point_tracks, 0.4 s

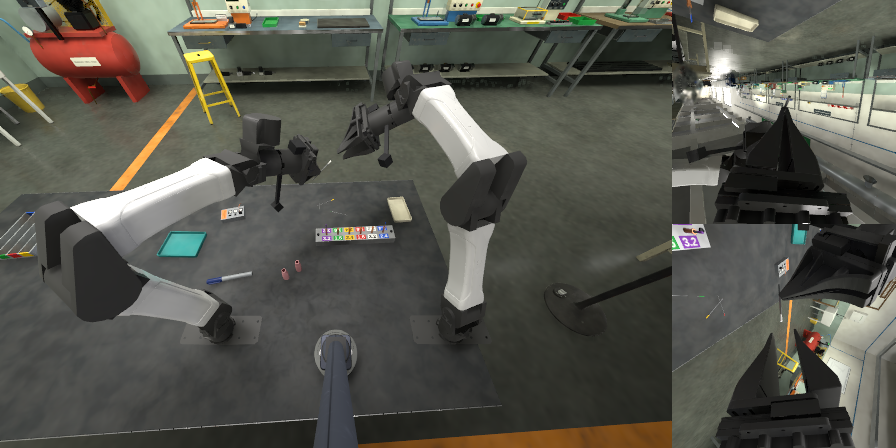R 21 -189 599, -83 23 50, -55 -27 -79, 26. L -54 -143 623, 69 -25 68, -60 -72 34, 2. Head 0 52. Camera 638, 0 -62 -79
0: (385.2, 132.8, 0.539)
1: (347.2, 156.7, 0.617)
2: (338.1, 147.7, 0.581)
10: (278.6, 175.9, 0.541)
11: (313.5, 168.9, 0.627)
12: (318.0, 174.0, 0.619)
head: (-0.001, 0.908)

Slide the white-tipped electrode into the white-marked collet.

0: (382.7, 133.7, 0.541)
1: (345.0, 157.3, 0.619)
2: (336.0, 148.4, 0.583)
10: (278.6, 175.7, 0.541)
11: (313.7, 169.0, 0.626)
12: (317.8, 173.6, 0.620)
head: (-0.001, 0.906)
